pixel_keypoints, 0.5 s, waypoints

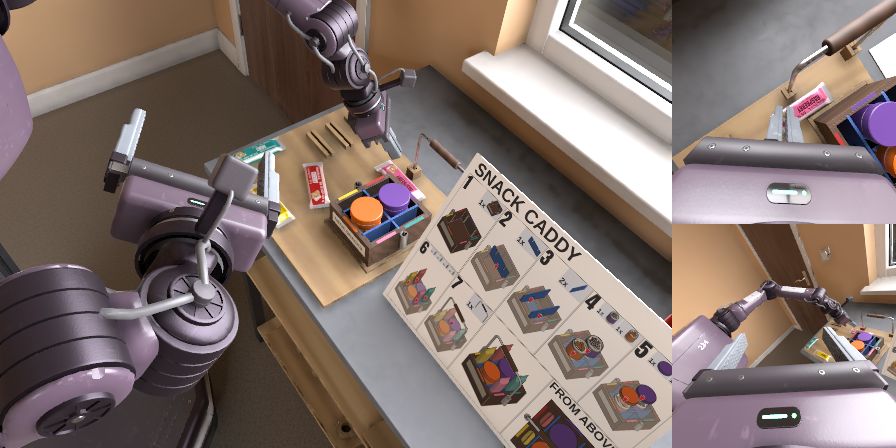R -120 -70 547, -7 -67 74, 90 27 33, 110. L 112 -141 1157, 46 58 67, -8 78 -62, 4. Base. Camera 894, 0 -62 -79

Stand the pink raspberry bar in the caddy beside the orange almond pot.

R353520500295350500434416500 L526308533550395500559382499
